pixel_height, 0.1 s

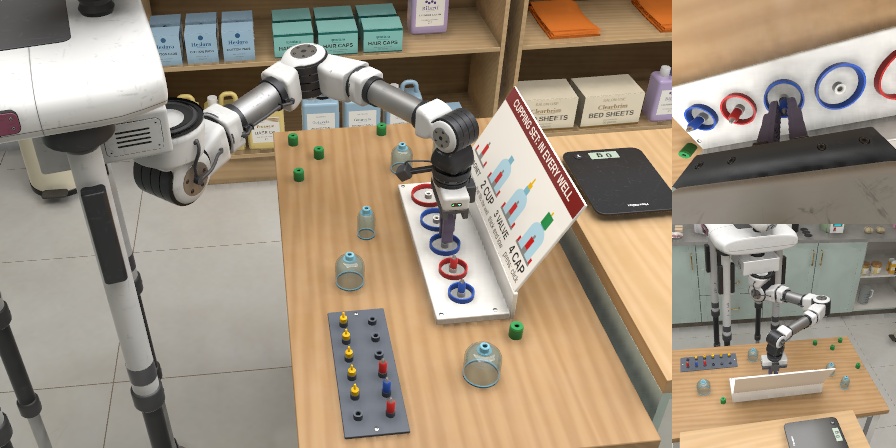R 193 942 1186, 0 100 0, -9 0 100, 12. Base. Camera 991, -1 61 79, 100 2 0

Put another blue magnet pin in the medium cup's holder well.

R445234045500500500488
